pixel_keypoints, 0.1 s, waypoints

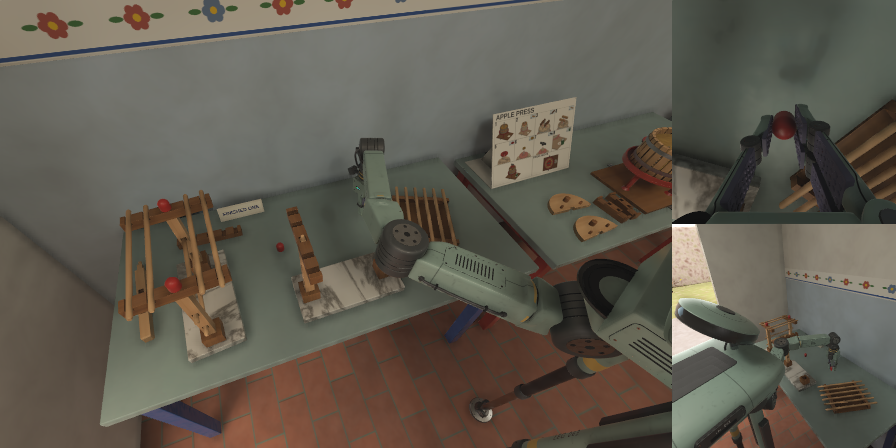R 101 -55 1063, 0 65 76, 77 -49 42, 24. Base. Camera 1590, 0 -64 -76

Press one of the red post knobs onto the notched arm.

R529429465523472470530466466 B500499500
